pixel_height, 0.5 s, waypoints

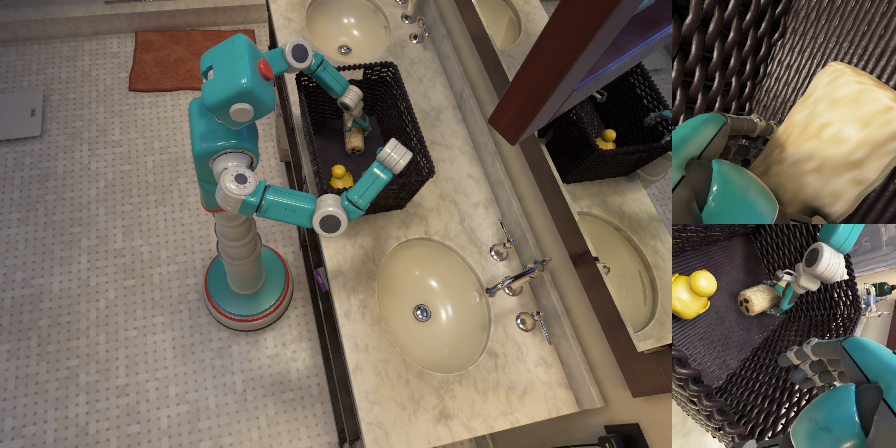R 216 978 635, 27 96 -7, -21 13 97, 54, tips 9 -1 82, 14 63 83, -2 62 83, -10 63 80, -19 64 70. L 173 1212 918, -30 95 5, -95 -29 -7, 58, tips 10 3 82, 14 -66 83, 3 -66 82, -8 -66 81, -18 -65 69. Camera 1679, 8 90 43, 100 -9 0

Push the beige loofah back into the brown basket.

R385167701500500500501t500500500i500500500m500499500r501501500l500500500 L354131467500500500484t500489501i500506501m500505500r500502500l500505502
